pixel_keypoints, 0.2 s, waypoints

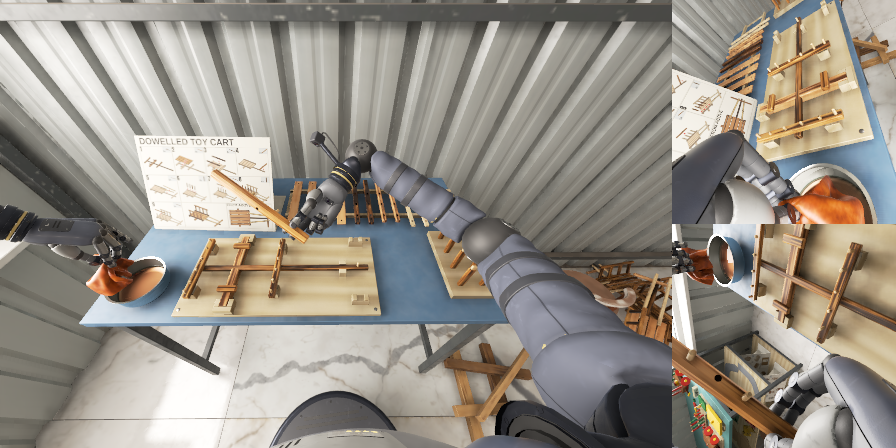R -84 6 441, -43 57 -70, -44 55 71, 12, tips 15 33 124, 23 60 125, 6 59 125, -10 43 56, -22 41 51. L -531 89 523, 0 69 72, -91 30 -29, 0, tips 14 -39 125, 20 -51 126, 4 -49 126, -12 -46 122, -28 -88 110. Base. Camera 579, 0 -69 -73

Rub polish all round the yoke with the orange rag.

R481460501454499505451506485t500520493i499490497m499489495r500499500l501499501 L229503499t505470486i499518492m501508495r500500500l500499500 B500500500
